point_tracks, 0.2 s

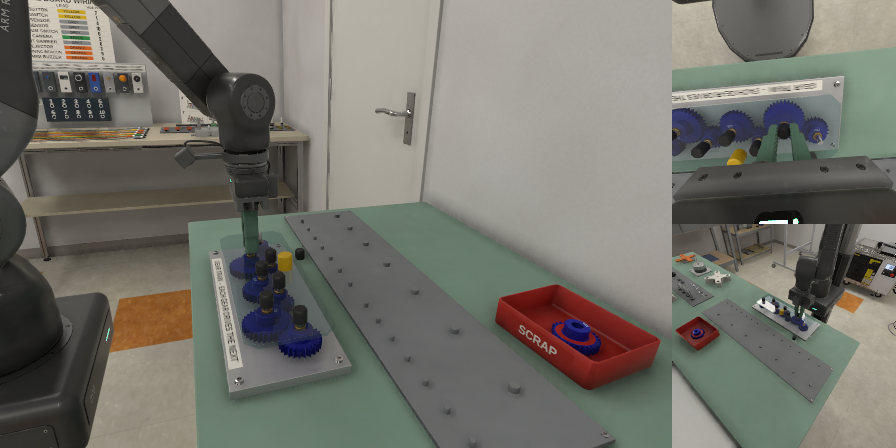R -140 30 669, -2 93 35, -33 -34 88, 17. Base. Camera 323, 3 -93 -35
0: (245.5, 169.6, 0.626)
1: (251.4, 245.7, 0.652)
2: (248.1, 237.2, 0.685)
base: (0.000, 0.000, 0.000)

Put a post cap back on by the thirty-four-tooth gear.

0: (245.3, 169.9, 0.626)
1: (251.7, 247.5, 0.647)
2: (247.4, 236.1, 0.690)
